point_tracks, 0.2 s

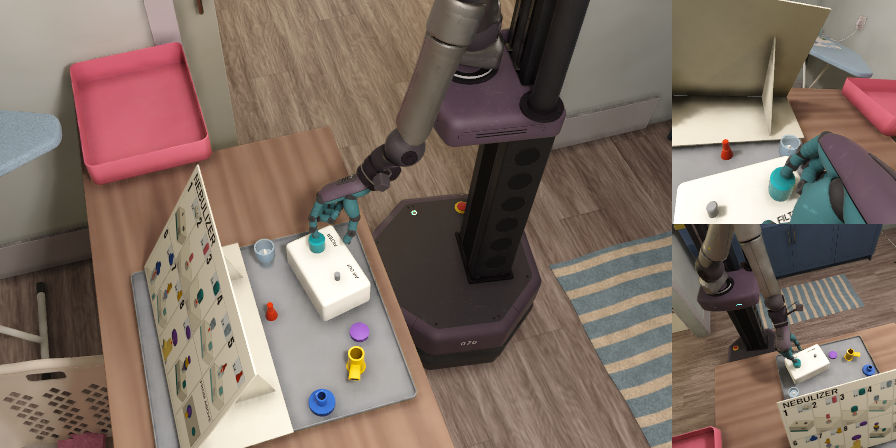R -11 21 1497, -13 88 45, -98 -19 8, 32, tips 14 13 124, 16 77 126, 6 44 74, -10 40 66, -21 39 60. Base. Camera 1345, -1 -59 -81
0: (337.8, 179.2, 1.443)
1: (342.3, 236.1, 1.495)
2: (317.1, 231.1, 1.499)
3: (0.014, 0.013, 0.124)
4: (0.016, 0.077, 0.126)
5: (0.006, 0.044, 0.074)
6: (-0.010, 0.040, 0.066)
7: (-0.021, 0.039, 0.060)
base: (0.000, 0.000, 0.000)

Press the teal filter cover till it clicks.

0: (327.7, 174.4, 1.434)
1: (338.8, 231.5, 1.486)
2: (308.7, 227.6, 1.492)
3: (0.015, 0.012, 0.124)
4: (0.010, 0.092, 0.125)
5: (0.006, 0.044, 0.075)
